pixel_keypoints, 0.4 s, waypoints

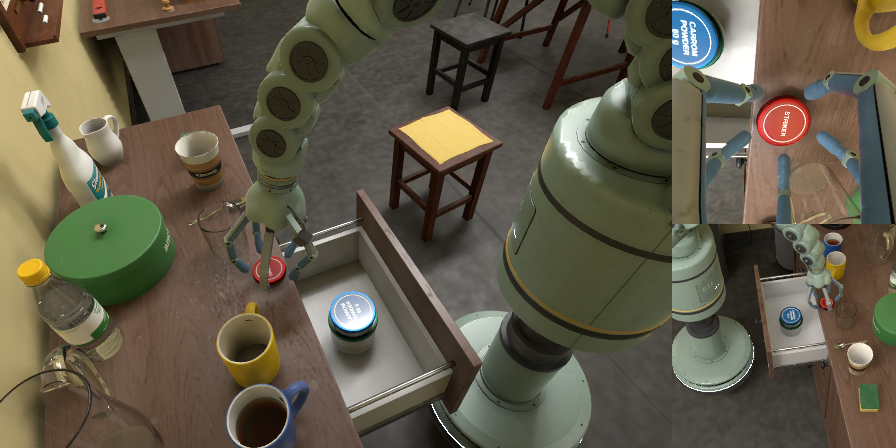R -119 75 743, -16 70 69, -91 -38 17, 74, tips 0 -43 191, 41 -13 191, 25 35 191, -25 35 191, -41 -13 191. Camera 851, -4 -67 -74

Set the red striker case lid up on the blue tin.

R438498513457582511410551512t500500500i500500500m500500500r500500500l500500500
